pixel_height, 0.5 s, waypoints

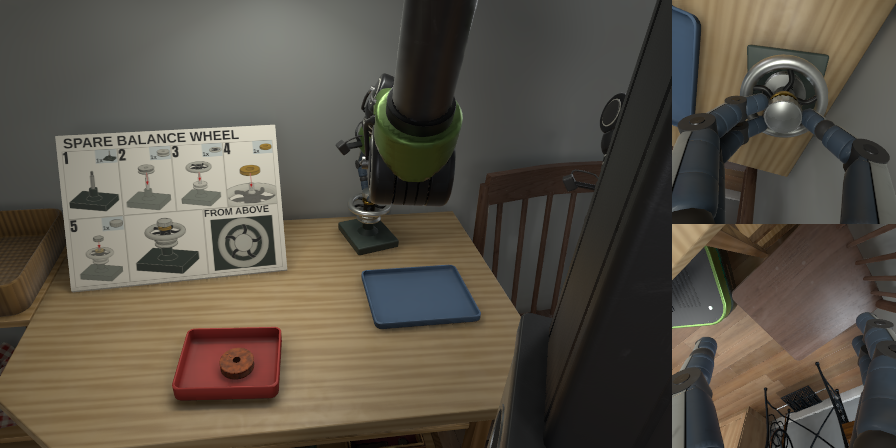R 493 520 770, 0 100 0, 37 0 93, 126, tips 0 -75 146, 12 74 147, -12 74 147. L 84 516 965, 0 100 -2, -40 2 92, 30, tips 0 24 145, 12 -23 147, -12 -22 146. Base. Camera 640, 1 53 85, 100 -2 0

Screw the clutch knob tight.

R594244119 L368189125502421501523t500511500i500489500m500488500 B500500500
